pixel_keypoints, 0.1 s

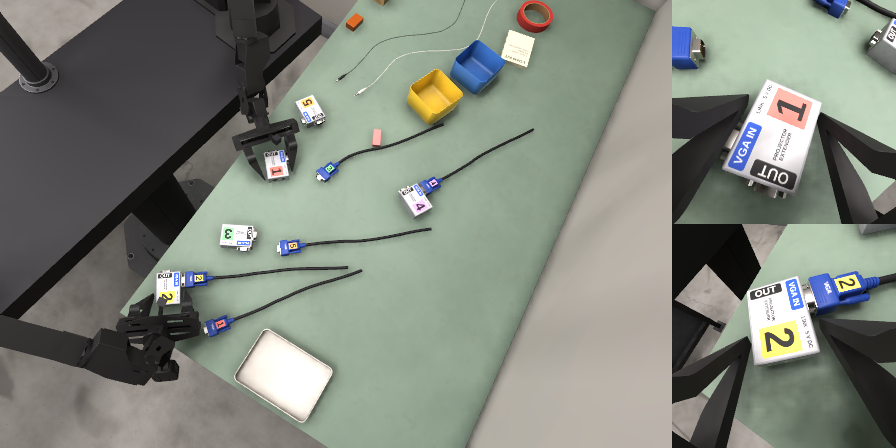R -352 157 957, -12 -44 89, 99 -7 10, 66. L -140 -126 1072, 22 86 47, -93 33 -18, 66. Camera 992, 7 -33 -94

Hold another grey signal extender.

R320665500313612500354606500 L426346501429425502452414498
